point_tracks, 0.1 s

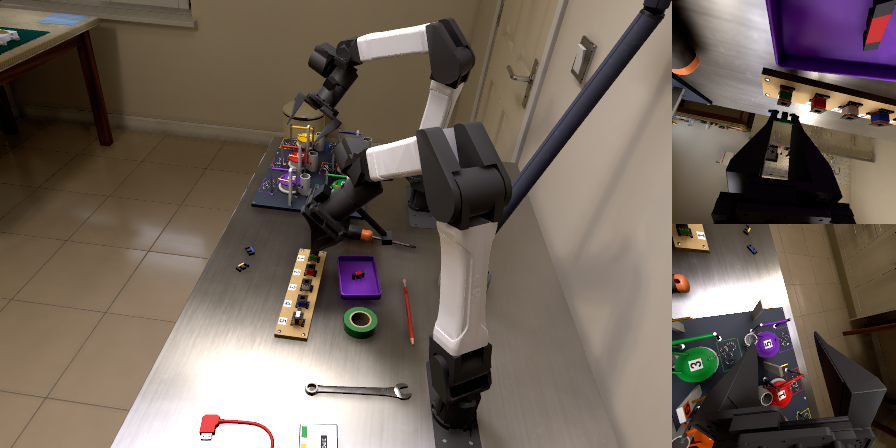R -79 -224 1194, -61 79 4, -78 -60 -20, 75. L -38 43 1030, -71 50 50, -14 60 -79, 24. Camera 1511, 6 -81 -58
0: (332.5, 89.9, 1.189)
1: (317.5, 142.1, 1.203)
2: (286.3, 117.2, 1.184)
10: (359.1, 214.5, 0.970)
11: (315.0, 250.6, 1.013)
12: (318.5, 237.0, 1.048)

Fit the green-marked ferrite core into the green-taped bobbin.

10: (359.7, 214.8, 0.972)
11: (315.7, 250.1, 1.016)
12: (318.8, 237.4, 1.048)
